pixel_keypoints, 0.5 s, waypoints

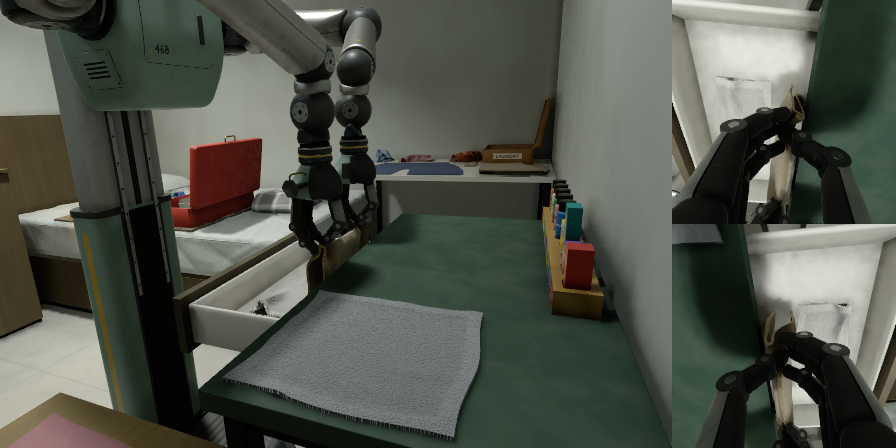R -28 35 780, 5 97 25, -91 -6 40, 2, tips 0 -6 143, 23 3 144, 0 14 147, -23 4 144. L 43 -7 927, 4 97 25, 92 7 -40, 1, tips 0 6 143, 23 -2 144, 0 -13 148, -23 -4 144. Base. Camera 1121, -5 -97 -25

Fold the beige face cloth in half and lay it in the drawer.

R479462515487557516480555514t500508496i500501500m500488496r500498499 L517439512521519514515519511t500491495i500499500m500511496r500502499 B500500500
